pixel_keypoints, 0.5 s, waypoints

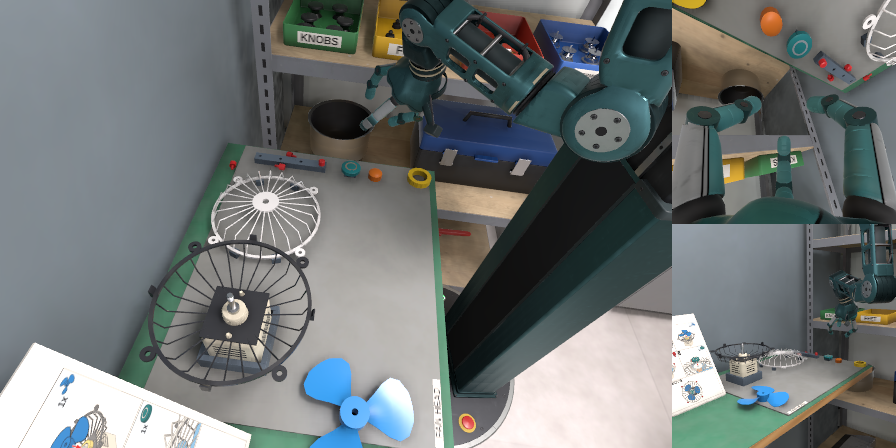R 82 -220 748, -47 20 86, -87 -29 -40, 62, tips 0 -39 152, 34 20 153, -34 19 152. Base. Camera 578, 8 -63 -77

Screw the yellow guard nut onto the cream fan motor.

R604328579607400545567402569t500500500i500500500m500500500 B500500500
